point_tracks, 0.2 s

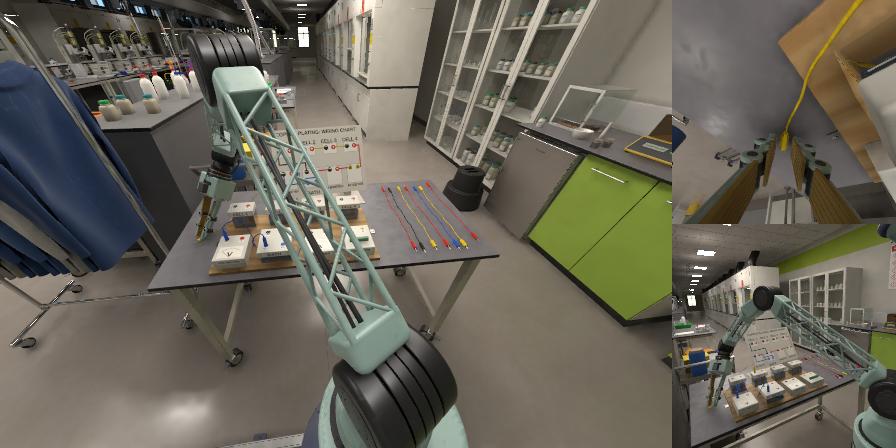R -551 34 932, -35 93 14, 80 37 -46, 26. Base. Camera 645, 0 -78 -63
0: (210.2, 204.2, 0.914)
1: (199.6, 229.2, 0.942)
2: (205.4, 233.5, 0.921)
base: (0.000, 0.000, 0.000)

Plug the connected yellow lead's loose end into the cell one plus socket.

0: (210.2, 204.3, 0.915)
1: (201.2, 230.4, 0.937)
2: (203.8, 232.3, 0.928)
